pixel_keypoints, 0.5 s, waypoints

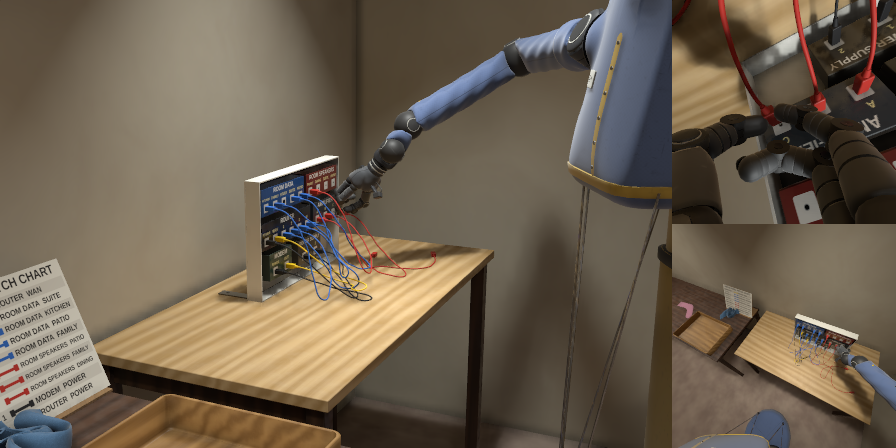R 11 -48 2659, -61 67 43, -69 -18 -70, 0, tips 0 -29 165, 15 -2 169, -15 -25 119. Base. Camera 1573, 0 -97 -23

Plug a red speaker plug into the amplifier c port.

R525438499504477501498475499t500513496i500478484m500500500 B500500500
